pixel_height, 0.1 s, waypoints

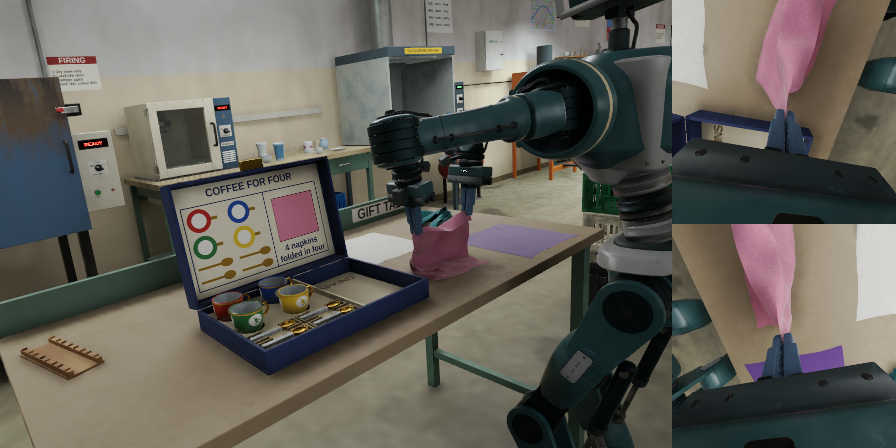R 324 315 1286, -13 99 -9, -62 -1 79, 2. L 165 315 1146, 11 99 10, 62 0 -78, 2. Base. Camera 449, -2 24 97, 100 10 0

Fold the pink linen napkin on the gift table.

R466210134500500500503 L415228133499500501499 B500500500
